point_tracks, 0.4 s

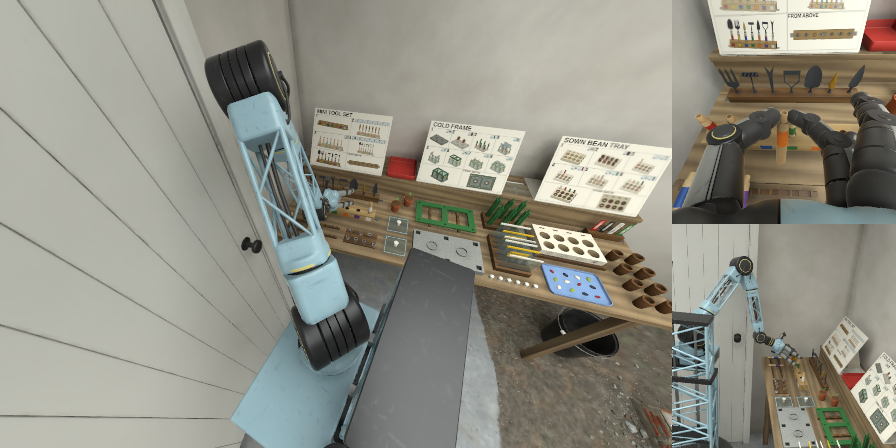R -21 -151 1076, 20 -37 91, 96 25 -11, 7, tips 0 -17 176, 30 95 176, 0 14 178, -30 103 173. Base. Head -63 49. Camera 874, 0 -66 -75
0: (324.6, 198.2, 0.967)
1: (327.9, 190.9, 1.078)
2: (333.3, 192.2, 1.075)
3: (0.000, -0.017, 0.176)
4: (0.030, 0.095, 0.176)
5: (0.000, 0.014, 0.178)
6: (-0.030, 0.103, 0.173)
base: (0.000, 0.000, 0.000)
head: (-1.100, 0.851)

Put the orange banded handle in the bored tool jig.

0: (336.3, 202.3, 0.982)
1: (342.6, 188.2, 1.070)
2: (346.6, 189.2, 1.066)
3: (0.000, -0.006, 0.172)
5: (0.000, 0.000, 0.172)
6: (-0.030, 0.109, 0.169)
head: (-1.098, 0.851)
